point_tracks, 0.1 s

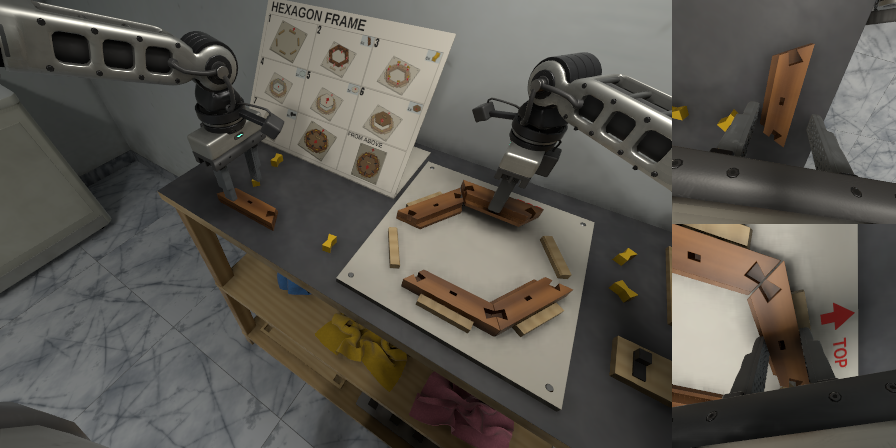R 294 -47 562, 0 66 75, 56 -62 55, 33. L -168 -73 566, 0 67 75, -55 62 -55, 52. Base. Camera 444, 0 -67 -75
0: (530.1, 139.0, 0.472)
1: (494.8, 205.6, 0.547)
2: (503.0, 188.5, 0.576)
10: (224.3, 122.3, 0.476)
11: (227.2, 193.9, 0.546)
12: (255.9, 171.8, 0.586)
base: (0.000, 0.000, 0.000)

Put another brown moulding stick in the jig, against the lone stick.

0: (528.1, 142.2, 0.475)
1: (495.9, 202.7, 0.559)
2: (499.2, 195.9, 0.571)
10: (224.3, 122.3, 0.476)
11: (227.1, 193.9, 0.546)
12: (255.9, 171.8, 0.586)
